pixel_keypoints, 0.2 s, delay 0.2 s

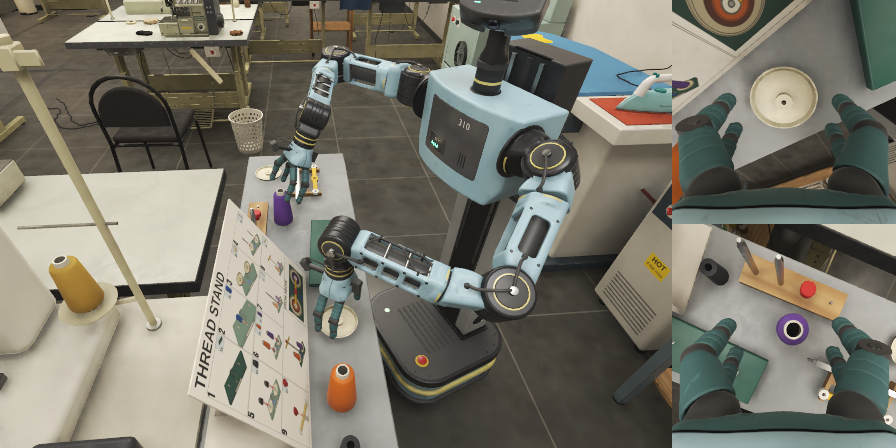R -141 -103 1069, -40 81 43, -46 -58 67, 99, tips 18 -58 131, 19 58 131, -19 58 131, -19 -57 131. L 6 194 854, 0 75 66, 48 -57 66, 99, tips 19 58 131, 19 -58 131, -19 -58 131, -19 58 131. Base. Camera 754, 1 -76 -66

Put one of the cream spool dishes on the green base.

R464387500458462497441427503t500500500i500500500m500499500r500500500 L502590529513611528487672525t500500500i500500500m500500500r500500500 B500500500
